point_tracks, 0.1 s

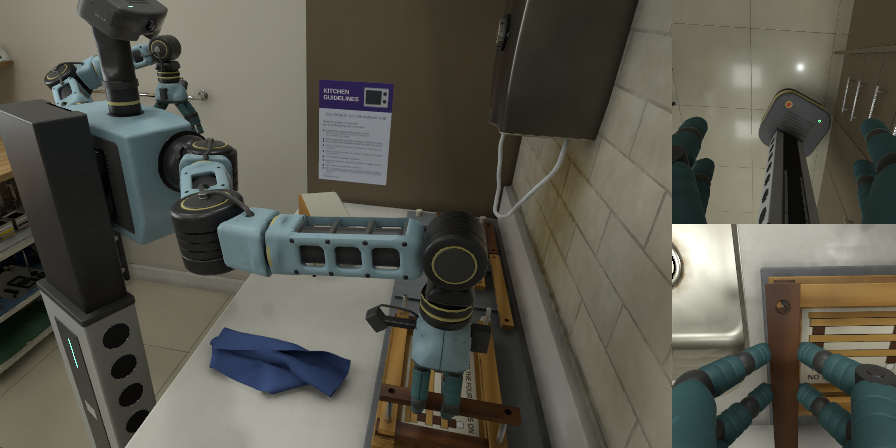R 125 225 574, -1 89 45, 23 -43 87, 15, tips 18 -15 129, 19 16 130, -19 17 130, -19 -15 130. L -466 -276 1297, -2 90 44, 99 10 -14, 112, tips 19 66 131, 19 -66 131, -19 -66 131, -19 66 131. Base. Camera 563, 2 -89 -45
0: (442.5, 323.1, 0.521)
1: (431.1, 407.8, 0.559)
2: (432.1, 386.6, 0.590)
3: (0.018, -0.015, 0.129)
4: (0.019, 0.016, 0.130)
5: (-0.019, 0.017, 0.130)
6: (-0.019, -0.015, 0.130)
10: (169.3, 85.8, 1.244)
11: (196.4, 129.8, 1.288)
12: (154.2, 126.8, 1.306)
13: (0.019, 0.066, 0.131)
14: (0.019, -0.066, 0.131)
15: (-0.019, -0.066, 0.131)
16: (-0.019, 0.066, 0.131)
base: (0.000, 0.000, 0.000)

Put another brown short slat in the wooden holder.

0: (440.0, 326.9, 0.525)
1: (429.9, 406.2, 0.569)
2: (430.6, 394.0, 0.587)
3: (0.018, 0.005, 0.119)
4: (0.019, -0.017, 0.110)
5: (-0.019, -0.016, 0.110)
6: (-0.019, 0.018, 0.110)
10: (169.2, 85.8, 1.244)
11: (196.3, 129.8, 1.288)
12: (154.1, 126.8, 1.306)
